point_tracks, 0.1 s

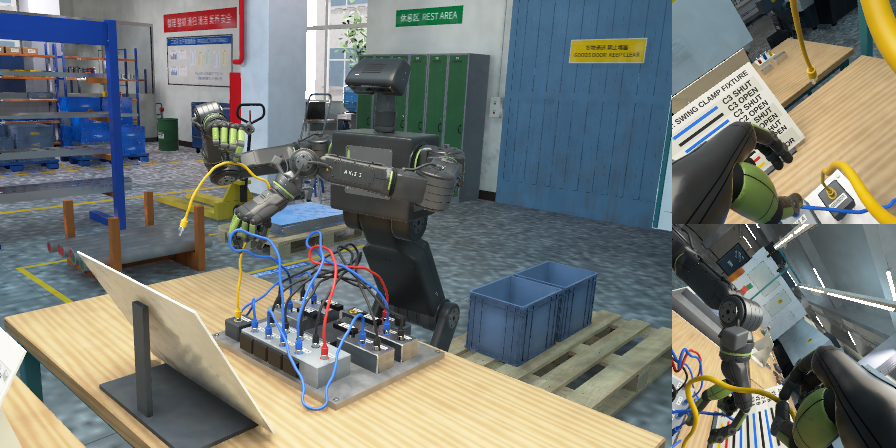R -237 -138 1419, 11 91 -40, 51 -40 -77, 0, tips 18 36 107, 19 51 108, 7 45 63, -10 43 56, -22 42 51. L -197 48 1390, -16 92 36, 85 -6 53, 35, tips 14 -21 125, 24 -72 125, 6 -72 125, -10 -40 66, -21 -39 60. Base. Camera 612, 3 -97 -23
0: (230.2, 119.2, 1.467)
1: (230.6, 165.1, 1.427)
2: (233.9, 161.0, 1.411)
3: (0.018, 0.036, 0.107)
4: (0.019, 0.051, 0.108)
5: (0.007, 0.045, 0.063)
6: (-0.010, 0.043, 0.056)
7: (-0.022, 0.042, 0.051)
10: (253.9, 194.6, 1.347)
11: (259.2, 243.4, 1.405)
12: (236.6, 245.3, 1.375)
13: (0.014, -0.021, 0.125)
14: (0.024, -0.072, 0.125)
15: (0.006, -0.072, 0.125)
16: (-0.010, -0.040, 0.066)
17: (-0.021, -0.039, 0.060)
base: (0.000, 0.000, 0.000)

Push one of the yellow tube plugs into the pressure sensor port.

0: (229.7, 120.3, 1.480)
1: (234.0, 165.8, 1.442)
2: (238.2, 161.6, 1.428)
3: (0.018, 0.043, 0.103)
4: (0.020, 0.044, 0.104)
7: (-0.021, 0.041, 0.051)
10: (249.2, 189.6, 1.333)
11: (256.9, 238.4, 1.393)
12: (232.9, 239.7, 1.371)
13: (0.015, -0.022, 0.125)
14: (0.024, -0.071, 0.126)
15: (0.006, -0.071, 0.125)
16: (-0.011, -0.040, 0.066)
17: (-0.021, -0.038, 0.060)
